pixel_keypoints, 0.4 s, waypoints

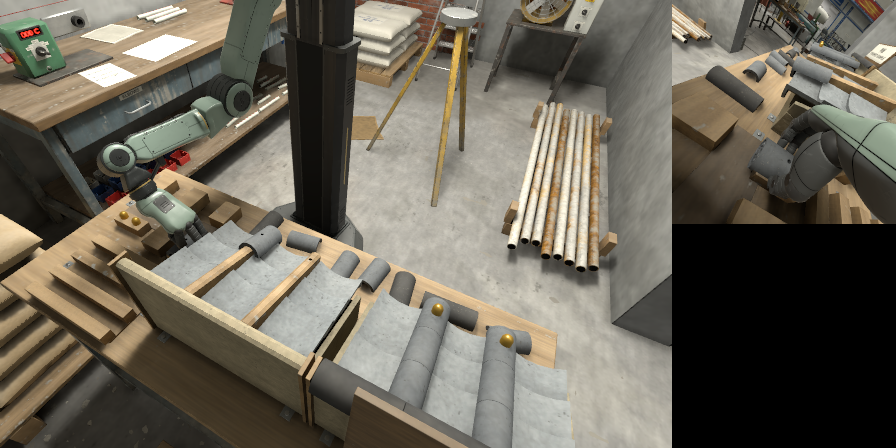R -399 44 958, -4 69 72, 88 36 -30, 46, tips 20 23 149, 31 89 150, 8 89 150, -13 48 76. Base. Camera 788, 3 -69 -72

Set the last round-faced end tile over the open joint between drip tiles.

R338465484344509482358520487t501519497i499490499m499490498r500501495 B500500500
